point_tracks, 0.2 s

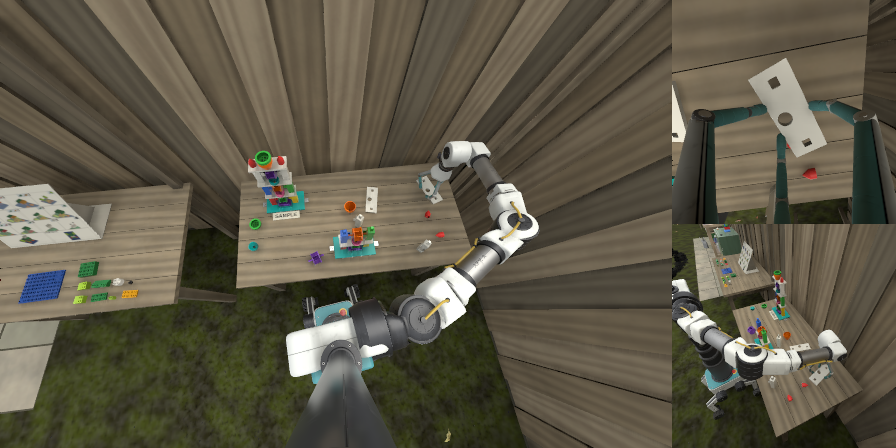R 457 -167 1119, 1 36 93, 83 51 -21, 62, tips 0 -35 198, 40 25 200, -29 11 198. Base. Camera 1082, -1 -36 -93
0: (436.3, 176.3, 1.006)
1: (418.9, 185.6, 1.127)
2: (434.0, 193.5, 1.110)
3: (0.000, -0.035, 0.198)
4: (0.040, 0.025, 0.200)
5: (-0.029, 0.011, 0.198)
base: (0.000, 0.000, 0.000)

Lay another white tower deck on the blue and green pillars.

0: (427.5, 174.5, 0.971)
1: (411.1, 186.5, 1.087)
2: (425.0, 190.3, 1.079)
3: (0.000, -0.024, 0.195)
4: (0.014, 0.007, 0.195)
5: (-0.013, 0.009, 0.195)
